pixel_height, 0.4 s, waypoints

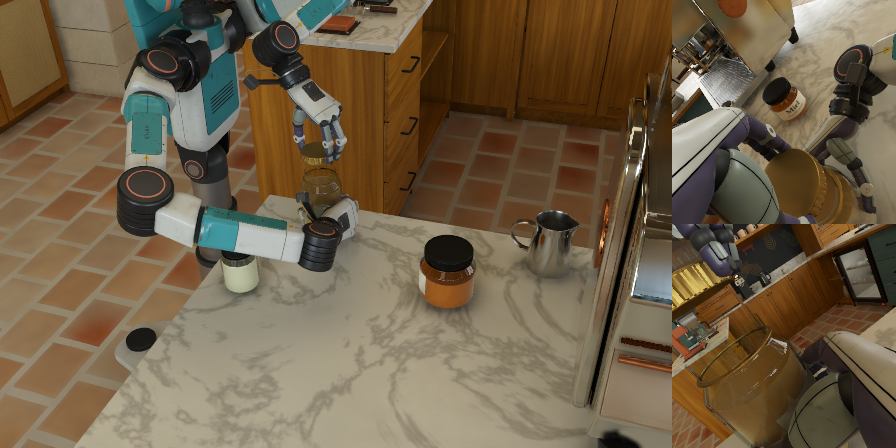R -57 836 1251, -45 35 83, 88 0 48, 77, tips 16 2 123, 20 96 121, 4 91 123, -13 91 120, -28 89 104. L -62 704 1250, 0 100 0, -79 0 62, 62, tips 16 -8 123, 25 -85 123, 6 -86 123, -7 -29 64, -17 -31 56. Camera 909, -2 58 82, 100 4 0

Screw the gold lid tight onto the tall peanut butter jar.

R322204073500500500486t504547488i500473502m501488499r501494500l500500500 L318157187500500500485t503453484i497525498m499528493r500500498l500501501
